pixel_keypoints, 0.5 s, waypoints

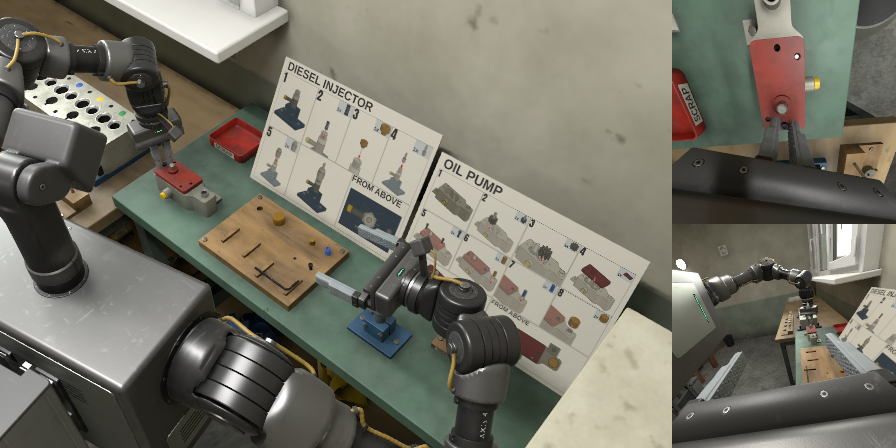R 15 51 1165, -81 -37 44, 57 -63 53, 110. L -396 -145 1649, 1 67 74, -86 38 -34, 14. Camera 1191, -1 -67 -74

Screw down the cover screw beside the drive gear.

R571590500 L317340496322408494333395498
